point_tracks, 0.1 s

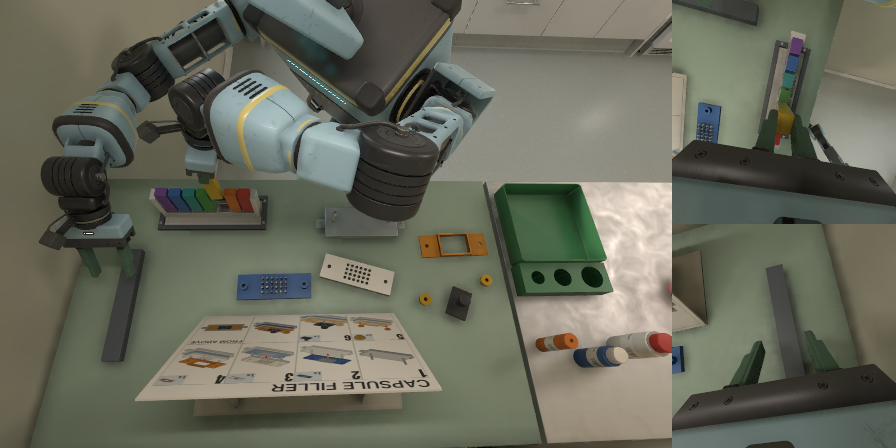R -456 94 708, -4 84 54, -100 0 -8, 56. L -264 -104 700, -31 40 86, -3 -91 41, 19. Base. Camera 799, 6 -41 -91
0: (91.9, 219.1, 0.643)
1: (131.2, 268.6, 0.711)
2: (92.0, 269.1, 0.705)
10: (202.7, 135.0, 0.596)
11: (205.2, 163.6, 0.708)
12: (202.9, 180.1, 0.692)
base: (0.000, 0.000, 0.000)

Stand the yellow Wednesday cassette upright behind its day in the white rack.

0: (91.9, 219.1, 0.643)
1: (131.1, 268.5, 0.711)
2: (92.0, 269.1, 0.705)
10: (208.0, 146.7, 0.626)
11: (209.5, 173.3, 0.737)
12: (207.6, 187.3, 0.723)
